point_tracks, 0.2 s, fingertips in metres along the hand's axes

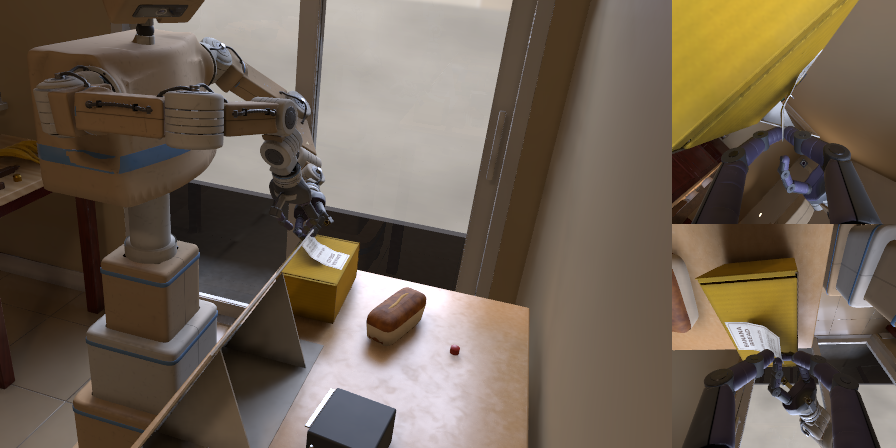R -87 6 1340, 8 67 74, -93 -22 31, 22, tips 0 -19 146, 0 19 147. L -61 24 1423, 5 60 -80, 79 -51 -34, 0, tips 0 7 145, 0 -7 146. Base. Camera 1628, 8 -90 -42
0: (288.7, 187.5, 1.252)
1: (304.8, 228.0, 1.334)
2: (287.7, 223.8, 1.346)
3 thumb: (0.000, -0.019, 0.146)
4 index: (0.000, 0.019, 0.147)
10: (308.6, 203.7, 1.518)
11: (312.7, 230.8, 1.419)
12: (306.1, 235.1, 1.426)
13 thumb: (0.000, 0.007, 0.145)
14 index: (0.000, -0.007, 0.146)
base: (0.000, 0.000, 0.000)

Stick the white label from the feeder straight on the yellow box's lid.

0: (307.0, 195.1, 1.247)
1: (319.5, 233.6, 1.335)
2: (301.0, 231.0, 1.341)
3 thumb: (0.000, -0.020, 0.146)
10: (309.9, 204.5, 1.518)
11: (312.4, 234.3, 1.423)
12: (305.1, 237.4, 1.429)
13 thumb: (0.000, 0.004, 0.144)
14 index: (0.000, -0.003, 0.145)
